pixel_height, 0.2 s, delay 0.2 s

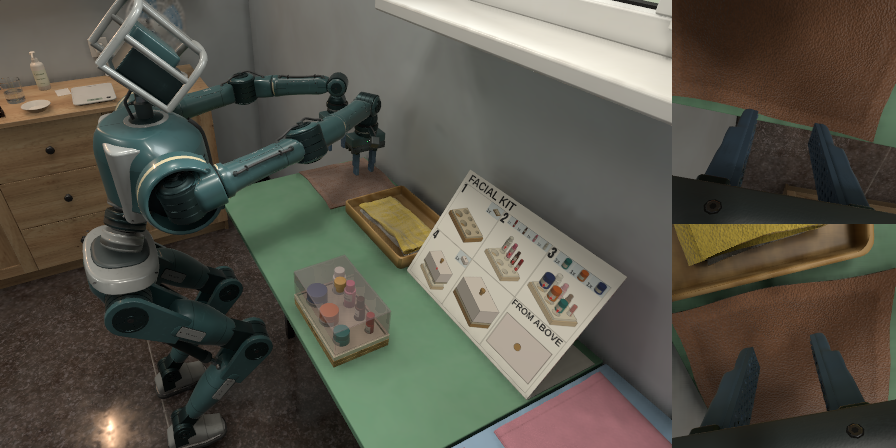R 90 722 1282, -1 100 1, -89 -1 -46, 41. L 7 726 1450, -1 100 1, -89 -1 -45, 41. Base. Camera 823, 0 59 81, 100 -1 0

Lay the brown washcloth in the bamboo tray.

R364180058500500500500 L337155056 B500500500
